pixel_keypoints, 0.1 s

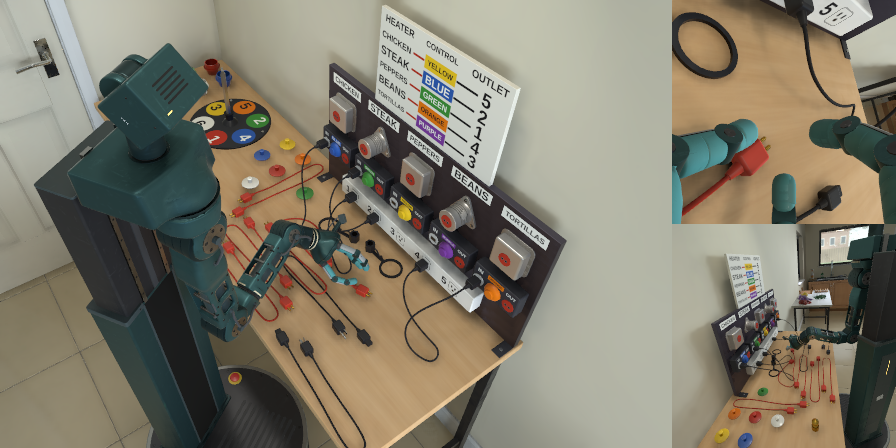R 62 127 1556, 80 57 19, -9 42 -90, 43, tips 0 -30 152, 25 15 152, -26 15 152. Base. Camera 1308, 1 -68 -73

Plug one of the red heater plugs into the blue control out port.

R489533503523564500522579505t500502500i499499499m502499499
